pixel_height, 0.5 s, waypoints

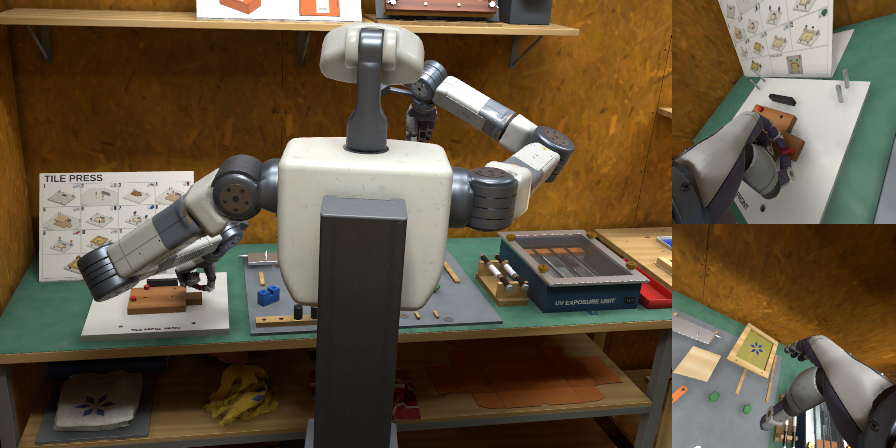R 213 463 1764, 0 100 0, 4 0 100, 96, tips 15 -12 123, 21 106 124, 4 106 125, -13 107 122, -28 104 102. L -315 812 1614, 5 100 6, 89 -2 -45, 3, tips 18 -33 106, 19 -57 108, 7 -45 65, -10 -42 57, -22 -41 53. Base. Camera 869, 1 36 93, 100 -4 0

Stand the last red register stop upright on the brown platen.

R411148406500500500500 L189278069459496520497t500498499i500505498m500500500r500500501l501500500 B500499500
